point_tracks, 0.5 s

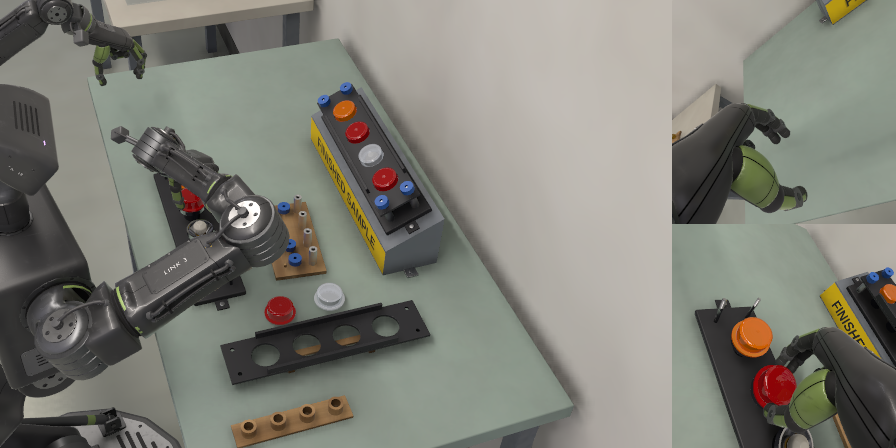R -288 -58 1750, -7 71 70, 51 -58 63, 45, tips 15 16 125, 24 77 126, 6 76 125, -10 43 56, -22 42 51. L -469 -323 1919, -4 71 70, -88 31 -36, 62, tips 15 -8 124, 24 -85 125, 7 -85 125, -10 -40 66, -21 -39 60. Base. Camera 1261, 5 -72 -70
0: (186.6, 147.0, 1.666)
1: (179.5, 202.9, 1.729)
2: (199.7, 184.4, 1.771)
3: (0.015, 0.016, 0.125)
4: (0.024, 0.077, 0.126)
5: (0.006, 0.076, 0.125)
6: (-0.010, 0.043, 0.056)
7: (-0.022, 0.042, 0.051)
10: (112.1, 27.1, 1.835)
11: (101.1, 79.5, 1.905)
12: (137.6, 70.2, 1.934)
13: (0.015, -0.008, 0.124)
14: (0.024, -0.085, 0.125)
15: (0.007, -0.085, 0.125)
16: (-0.010, -0.040, 0.066)
17: (-0.021, -0.039, 0.060)
base: (0.000, 0.000, 0.000)

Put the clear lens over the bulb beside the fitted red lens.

0: (207.8, 148.8, 1.626)
1: (196.7, 207.5, 1.686)
2: (223.1, 185.4, 1.735)
3: (0.015, 0.010, 0.125)
4: (0.024, 0.084, 0.126)
5: (0.007, 0.084, 0.125)
6: (-0.010, 0.040, 0.062)
7: (-0.021, 0.040, 0.055)
10: (112.0, 27.0, 1.835)
11: (101.0, 79.5, 1.904)
12: (137.6, 70.1, 1.934)
14: (0.024, -0.086, 0.125)
15: (0.007, -0.086, 0.125)
17: (-0.021, -0.040, 0.059)
